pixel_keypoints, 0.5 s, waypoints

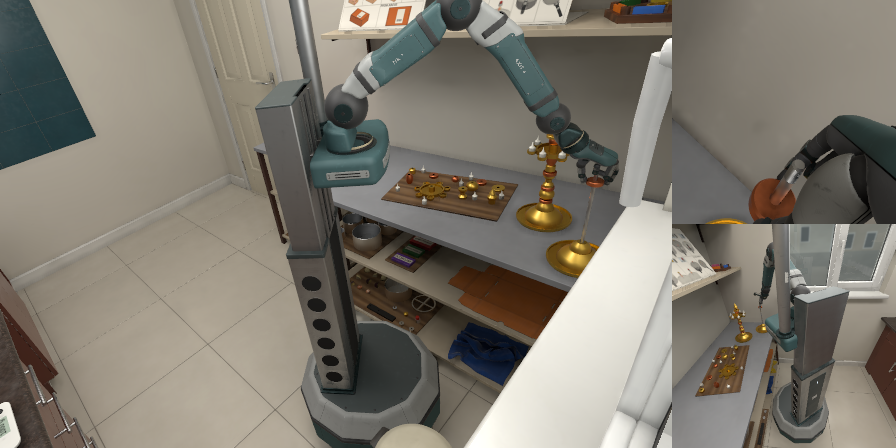R 696 -120 1083, 31 63 72, 84 18 -51, 22, tips 16 22 125, 15 73 125, 7 45 63. Base. Camera 865, -15 -83 -53

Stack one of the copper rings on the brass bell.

R755442560743485551755488559t499506499i501493499m500500500 B500500500
